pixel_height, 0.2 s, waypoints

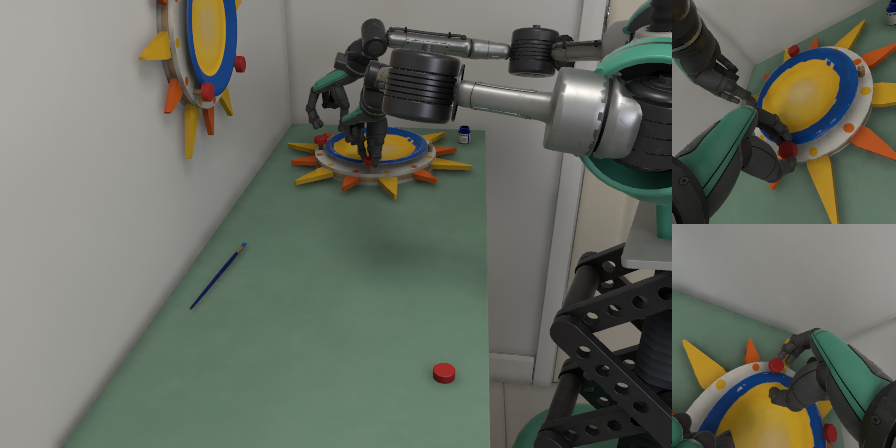R -28 512 1465, 0 100 0, -86 0 52, 43, tips 14 17 124, 24 76 125, 7 76 125, -10 40 66, -21 39 60. L 60 545 1348, 0 100 0, 33 0 -94, 22, tips 15 -28 124, 23 -64 125, 6 -65 125, -10 -43 56, -22 -42 51. Base. Camera 603, -1 46 89, 100 3 0

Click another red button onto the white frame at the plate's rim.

R328123091500500500499t500500500i500501500m500501500r500500499l500500499 L370156058500500500485t501483495i499505499m500508497r500501500l501501501 B500500500
